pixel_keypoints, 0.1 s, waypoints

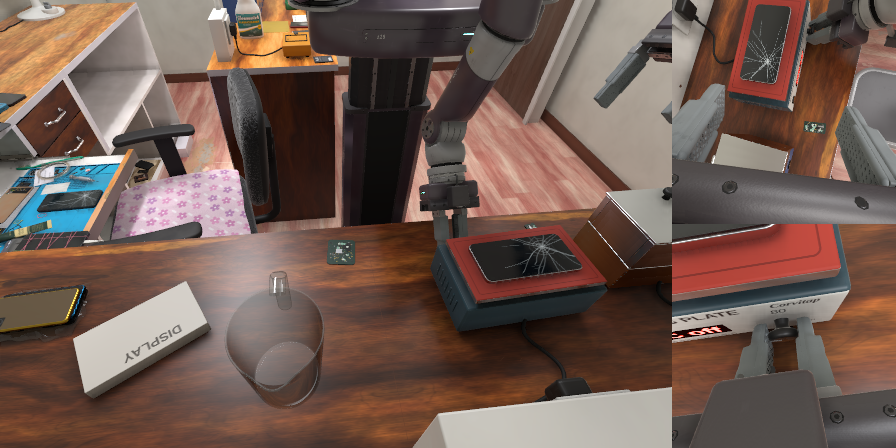R 217 46 638, 8 100 4, -98 9 -15, 23. L 429 -171 484, -53 78 33, -20 -49 85, 94. Camera 531, 0 -69 -73

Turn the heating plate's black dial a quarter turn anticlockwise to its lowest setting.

R622440509619536498610534497 L866196499764309499840332499
